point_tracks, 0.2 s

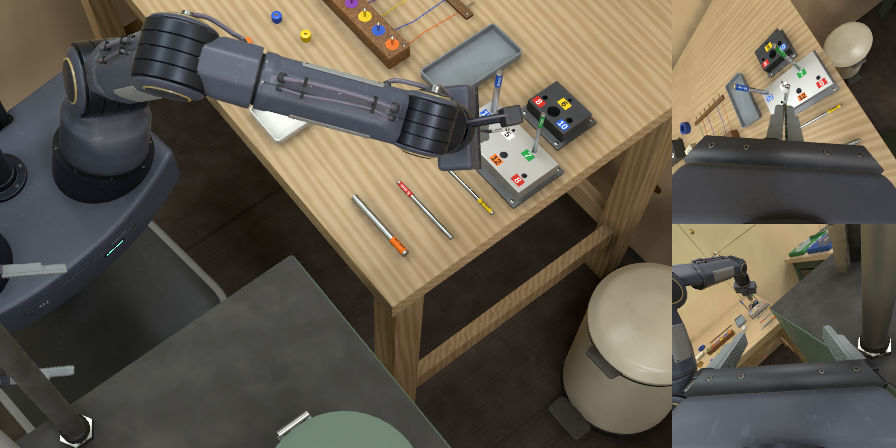R -330 115 1249, 95 -6 31, 9 99 -8, 110. L 204 -131 1484, 42 -4 91, 5 100 2, 4. Camera 1383, -4 -46 -88
0: (-47.7, 328.5, 1.211)
1: (55.1, 264.8, 1.254)
2: (63.0, 373.6, 1.243)
10: (451.6, 126.9, 1.376)
11: (479.2, 139.0, 1.485)
12: (478.5, 122.3, 1.484)

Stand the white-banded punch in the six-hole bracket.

0: (-47.5, 328.5, 1.211)
1: (55.3, 264.8, 1.254)
2: (63.1, 373.6, 1.243)
10: (455.0, 111.3, 1.386)
11: (494.1, 120.7, 1.486)
12: (491.2, 107.0, 1.487)
